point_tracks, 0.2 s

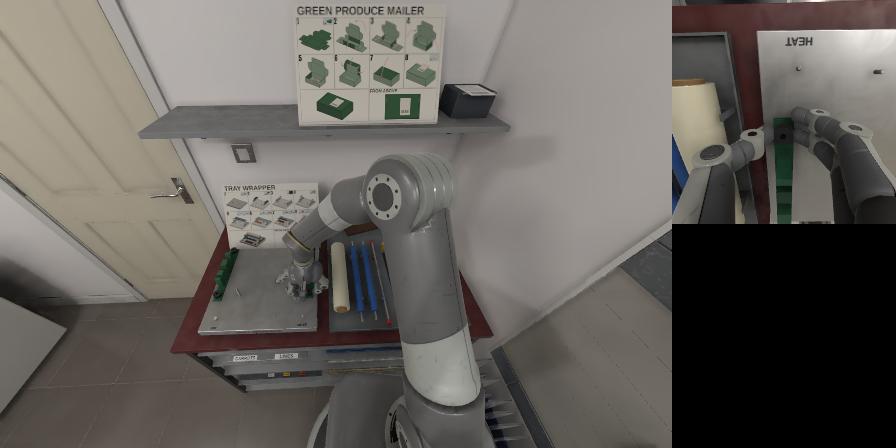R -101 245 831, 0 72 69, -100 -2 2, 23, tips 0 -25 175, 30 17 176, 0 21 177, -30 120 161. Base. Camera 816, 0 -72 -69
0: (304.7, 270.5, 0.748)
1: (313.6, 289.2, 0.830)
2: (301.9, 288.9, 0.831)
3: (0.000, -0.025, 0.175)
4: (0.030, 0.017, 0.176)
5: (0.000, 0.021, 0.177)
6: (-0.030, 0.120, 0.161)
base: (0.000, 0.000, 0.000)

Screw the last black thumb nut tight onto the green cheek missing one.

0: (304.4, 270.3, 0.747)
1: (310.6, 290.4, 0.826)
2: (304.3, 287.4, 0.835)
3: (0.000, -0.013, 0.171)
4: (0.030, 0.011, 0.174)
5: (0.000, 0.011, 0.174)
6: (-0.030, 0.112, 0.167)
